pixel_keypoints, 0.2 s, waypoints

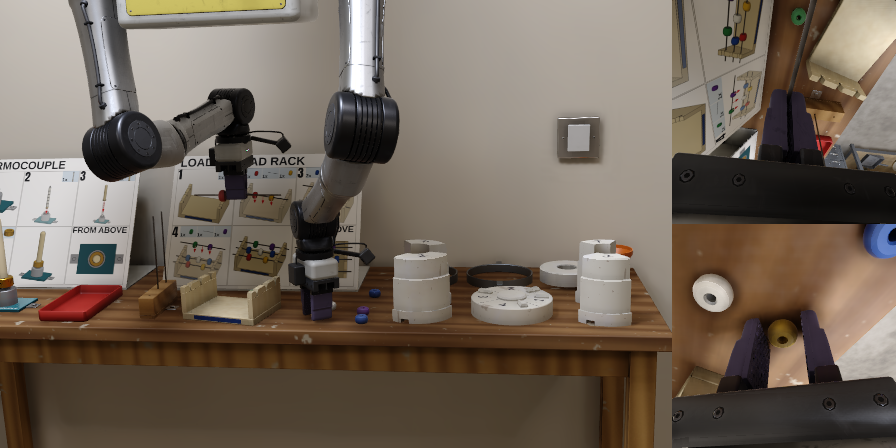R -35 160 1649, 4 98 21, 43 17 -89, 30. L -199 -62 1783, 4 98 21, -16 21 -96, 2. Base. Camera 1379, -4 -98 -21

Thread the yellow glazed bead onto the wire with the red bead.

R478533500476622497485631503 L397364500399454502402451498 B500500500
